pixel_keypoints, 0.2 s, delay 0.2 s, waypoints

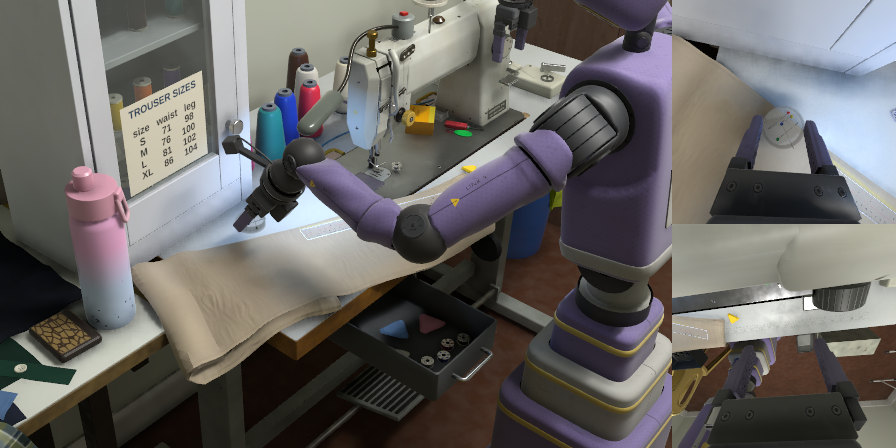R 328 -332 1730, -2 82 57, 65 -42 63, 68. L -138 -13 1489, -51 47 72, 54 -48 69, 47. Camera 1020, 2 -82 -57

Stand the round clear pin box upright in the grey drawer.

R679149500658249500683228500 L450432499427474498405501500
